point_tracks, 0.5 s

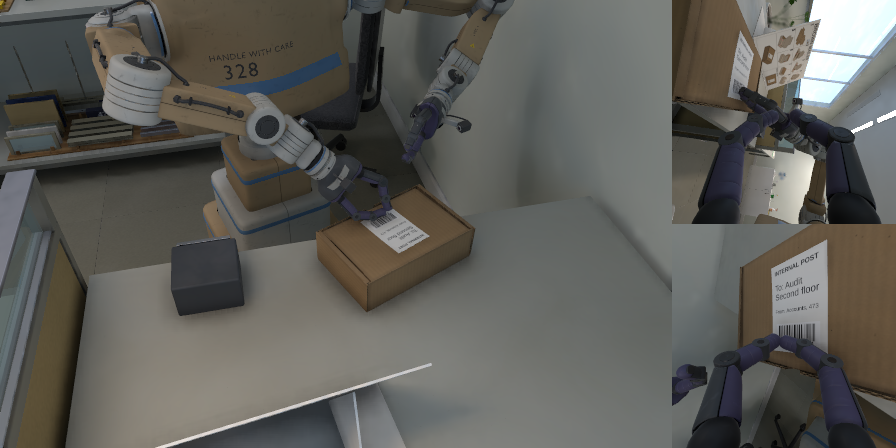R 89 -26 1131, 73 53 43, -62 77 12, 0, tips 0 -12 145, 0 2 142. L 141 -144 1133, -44 67 -60, 8 -63 -77, 12, tips 0 15 146, 0 -14 147. Base. Camera 832, -2 -74 -67
0: (335.8, 174.9, 1.079)
1: (384.2, 205.5, 1.130)
2: (377.7, 213.5, 1.132)
3: (0.000, -0.012, 0.145)
4: (0.000, 0.002, 0.142)
10: (428.5, 114.9, 1.204)
11: (408.7, 143.3, 1.120)
12: (405.8, 155.3, 1.145)
13: (0.000, 0.015, 0.146)
14: (0.000, -0.014, 0.147)
base: (0.000, 0.000, 0.000)

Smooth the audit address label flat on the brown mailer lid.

0: (350.4, 189.7, 1.052)
1: (399.6, 219.8, 1.103)
2: (392.2, 228.7, 1.106)
3: (0.000, -0.010, 0.145)
4: (0.000, 0.009, 0.145)
10: (428.5, 115.0, 1.204)
11: (408.7, 143.3, 1.120)
12: (405.8, 155.4, 1.145)
